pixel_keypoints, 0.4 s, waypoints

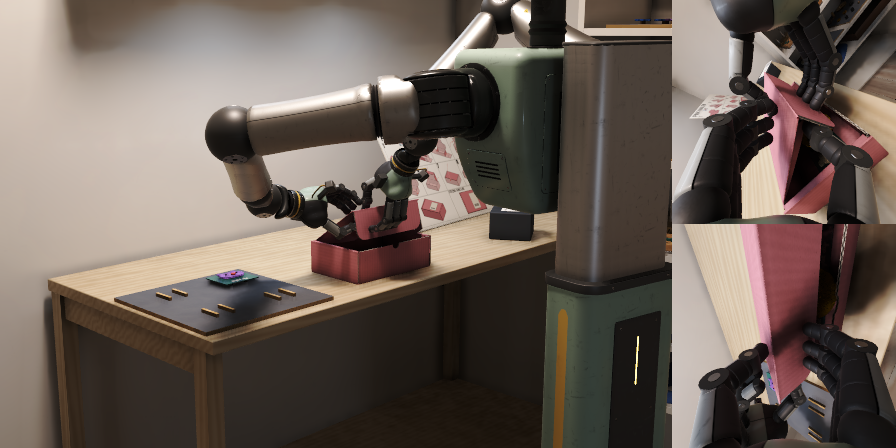R 84 -20 2109, -40 69 60, 55 70 -45, 38, tips 0 -26 144, 23 29 146, 0 30 146, -23 30 147. L 35 -22 2094, 80 12 59, 17 89 -42, 32, tips 0 30 144, 23 -20 147, 0 -19 146, -23 -20 147. Base. Camera 563, -1 -98 -21

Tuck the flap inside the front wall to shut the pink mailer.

R559428500531476499541496502t500505499i500498500m500498500r500499500 L471473500516497501512470499t500495500i500500500m500500500r500500500 B500500500
